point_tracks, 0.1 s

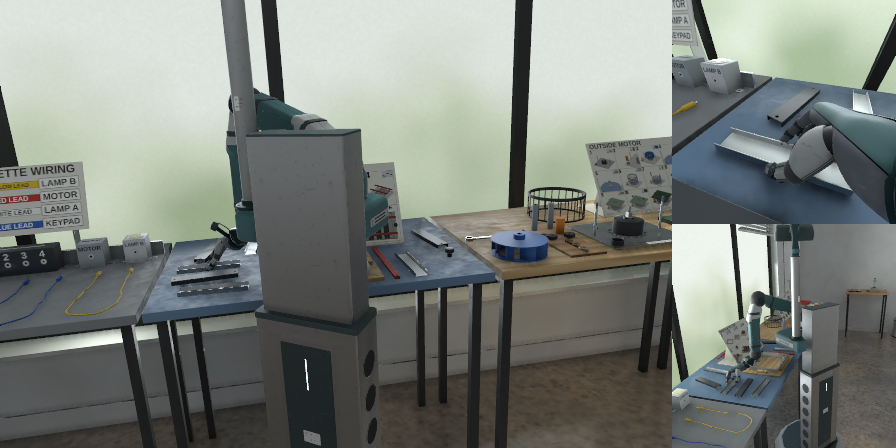R -410 131 1660, -58 81 12, -17 -26 95, 22, tips 15 21 124, 15 71 125, 6 44 72. Base. Camera 573, -6 -96 -27
0: (229.4, 233.7, 1.646)
1: (208.6, 265.5, 1.640)
2: (209.4, 261.2, 1.680)
3: (0.015, 0.021, 0.124)
4: (0.015, 0.071, 0.125)
5: (0.006, 0.044, 0.072)
base: (0.000, 0.000, 0.000)

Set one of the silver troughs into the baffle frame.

0: (229.3, 232.6, 1.645)
1: (208.5, 263.6, 1.647)
2: (209.0, 260.9, 1.672)
3: (0.016, 0.035, 0.121)
4: (0.016, 0.057, 0.122)
5: (0.006, 0.044, 0.069)
base: (0.000, 0.000, -0.001)
